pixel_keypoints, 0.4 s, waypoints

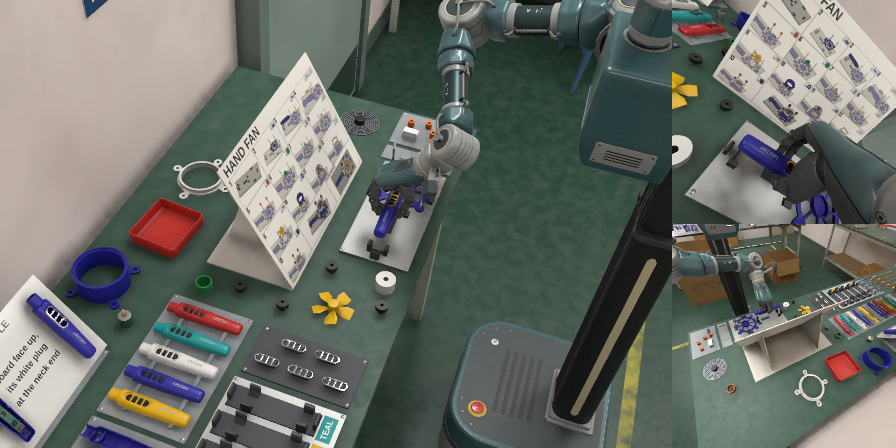R 111 -29 1618, -5 69 72, -94 -28 20, 25, tips 15 27 124, 24 66 125, 7 67 125, -10 43 56, -22 42 51. Base. Camera 1963, 5 -69 -72

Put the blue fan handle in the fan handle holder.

R566364487566433490552430486t503529489i498486495m499486495r500500500l500500500 B500500500
